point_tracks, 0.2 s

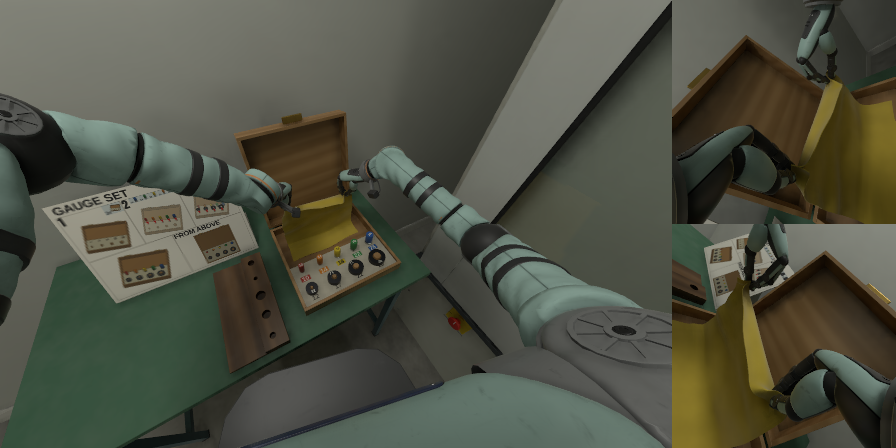R 29 -101 730, -12 53 84, -87 -47 17, 0, tips 12 33 104, 16 45 105, 4 44 104. L -143 -49 650, -7 53 84, -15 83 -53, 0, tips 10 -36 103, 15 -48 107, 4 -42 105. Base. Head -14 49. Camera 656, 0 -65 -76
0: (350.4, 164.5, 0.629)
1: (346.6, 193.4, 0.729)
2: (341.3, 190.7, 0.732)
3: (0.012, 0.033, 0.104)
4: (0.016, 0.045, 0.105)
5: (0.004, 0.044, 0.104)
10: (279.8, 176.8, 0.548)
11: (284.8, 208.8, 0.644)
12: (286.6, 203.3, 0.655)
13: (0.010, -0.036, 0.103)
14: (0.015, -0.048, 0.107)
15: (0.004, -0.042, 0.105)
base: (0.000, 0.000, 0.000)
head: (-0.248, 0.851)

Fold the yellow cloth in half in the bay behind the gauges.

0: (346.6, 168.3, 0.655)
1: (343.3, 194.9, 0.756)
2: (338.3, 192.1, 0.760)
3: (0.015, 0.049, 0.097)
4: (0.016, 0.033, 0.100)
5: (0.004, 0.039, 0.102)
10: (279.1, 180.3, 0.574)
11: (283.7, 209.7, 0.672)
12: (285.3, 204.4, 0.682)
13: (0.014, -0.052, 0.097)
14: (0.016, -0.031, 0.100)
15: (0.004, -0.038, 0.102)
